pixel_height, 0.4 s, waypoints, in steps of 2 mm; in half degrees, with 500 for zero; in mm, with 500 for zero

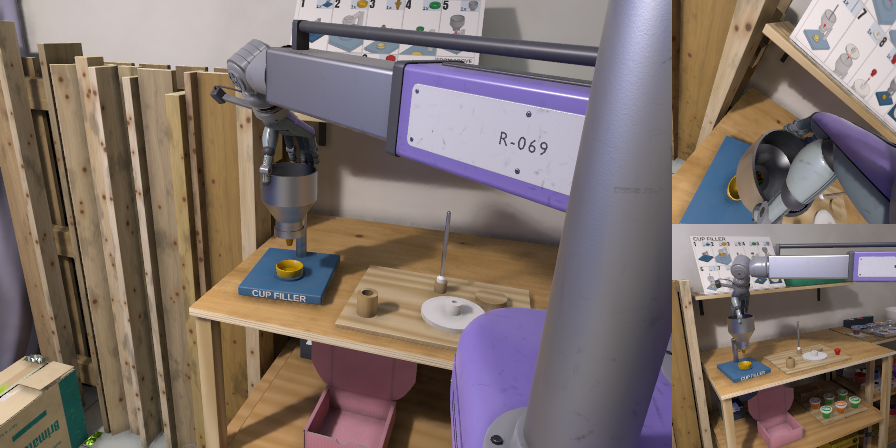R -92 257 947, 0 100 1, 46 -1 89, 93, tips 16 -10 121, 28 108 117, 7 110 121, -12 109 118, -28 98 100. Camera 1300, 1 36 93, 100 -3 0

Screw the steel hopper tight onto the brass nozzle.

R284171522500503500500t490494497i500504497m499504497r500505497l500503498
